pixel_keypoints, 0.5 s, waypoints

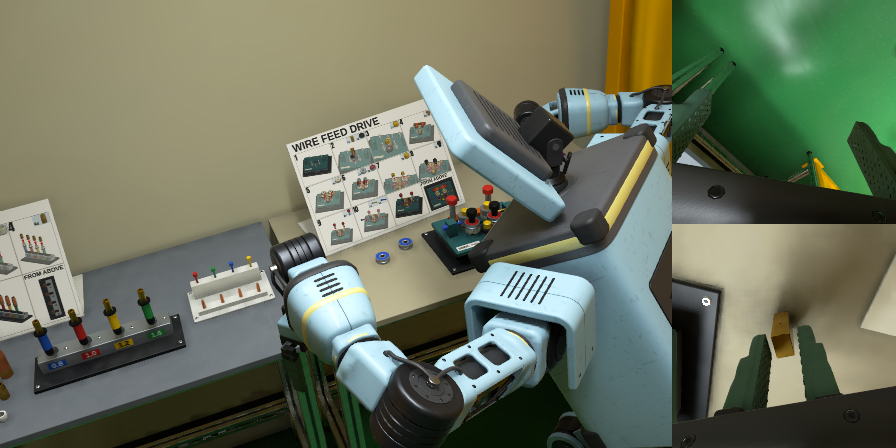R 501 -86 1961, 14 83 54, 70 -47 54, 23. L -28 227 1258, 14 83 54, -53 53 -67, 110. Base. Camera 1118, -14 -83 -54

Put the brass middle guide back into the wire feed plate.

R690391501687454504691448497 L471619500 B500500500
